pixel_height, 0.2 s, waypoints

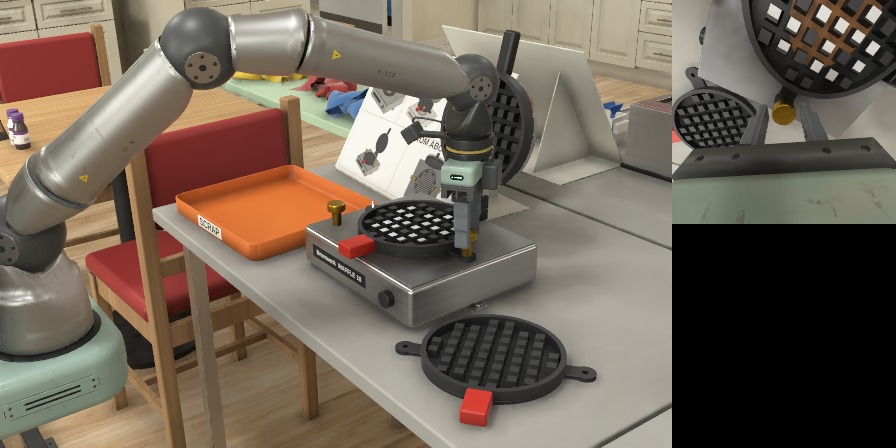R 170 496 1099, 0 100 0, 41 0 91, 39. Camera 607, -2 40 92, 100 4 0

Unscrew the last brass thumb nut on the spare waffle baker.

R466231112500545500500
